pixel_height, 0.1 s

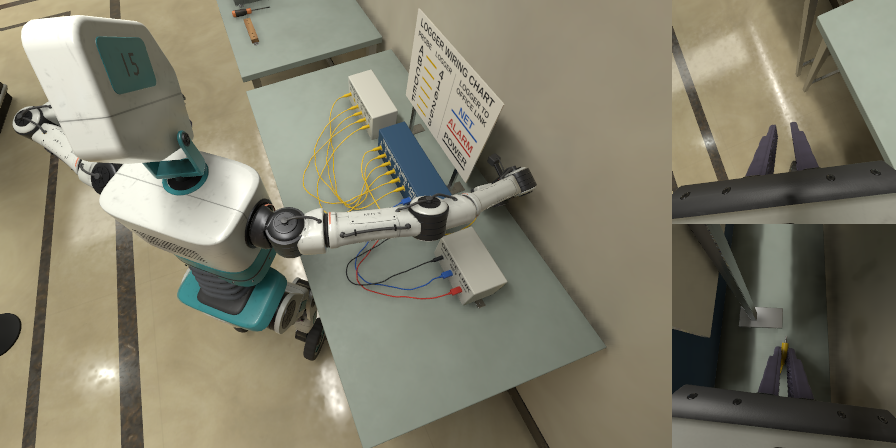R 404 954 592, -8 92 39, 97 -1 23, 11. L -590 812 856, -2 95 31, 100 0 7, 24. Base. Camera 973, -6 88 47, 100 7 0

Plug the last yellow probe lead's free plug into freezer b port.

R480200042506500502490 L183123161 B500500500
